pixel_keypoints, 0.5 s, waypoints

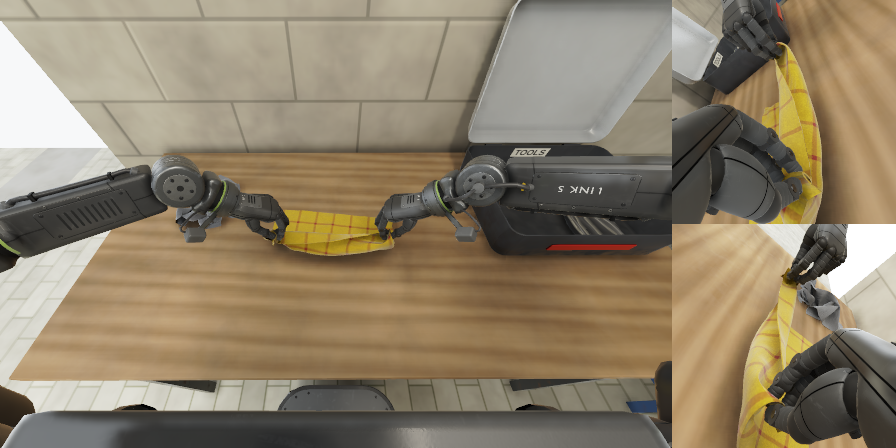R 115 22 523, -9 59 80, -97 -24 7, 0, tips 13 35 103, 19 49 105, 5 47 105, -9 36 47, -18 35 43. L -131 23 522, 9 59 80, -96 25 -8, 0, tips 14 -37 102, 20 -48 104, 4 -46 103, -9 -36 47, -18 -35 43. Base. Head 0 52. Camera 549, 0 -61 -79

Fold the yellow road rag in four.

R570453513555511512549508511t500506498i499496499m500496498r500500500l501499501 L418451518433512514442508513t501488495i499508497m500505497r500501499l500500500 B500500500
